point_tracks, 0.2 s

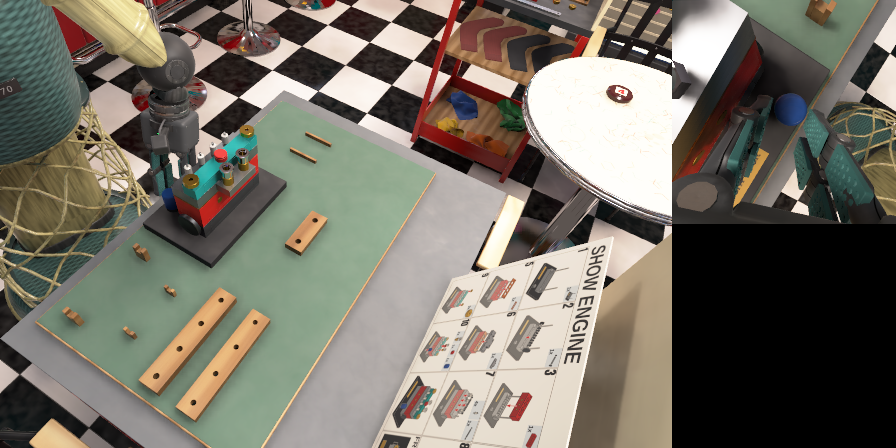R -301 -74 839, -16 77 62, -96 -27 8, 34. Base. Camera 724, 10 -59 -80
0: (169.8, 125.4, 0.765)
1: (187.6, 187.1, 0.837)
2: (160.8, 179.6, 0.841)
base: (0.000, 0.000, 0.000)

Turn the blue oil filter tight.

0: (166.8, 114.4, 0.746)
1: (185.3, 178.5, 0.818)
2: (157.9, 170.9, 0.822)
